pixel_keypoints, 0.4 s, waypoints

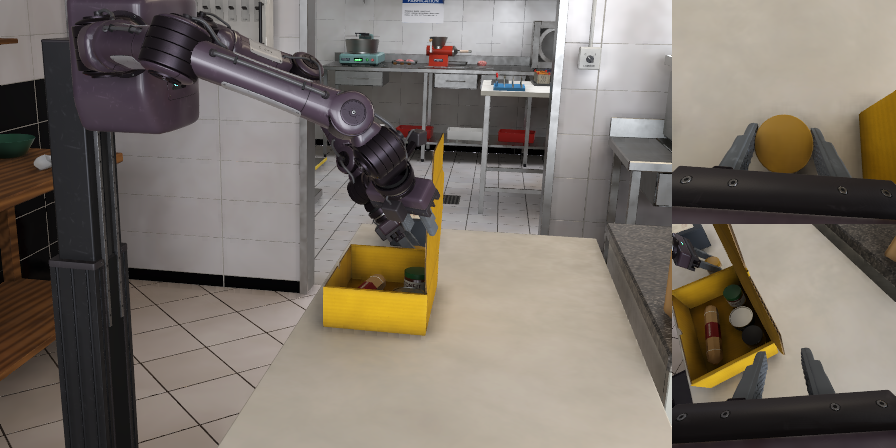R 149 3 1400, 39 56 74, 81 17 -56, 38. L 200 72 1932, 63 77 12, -14 27 -95, 57. Base. Camera 627, 1 -96 -27

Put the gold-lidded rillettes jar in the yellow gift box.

R560441500 L549467490578530492580517487 B500499500
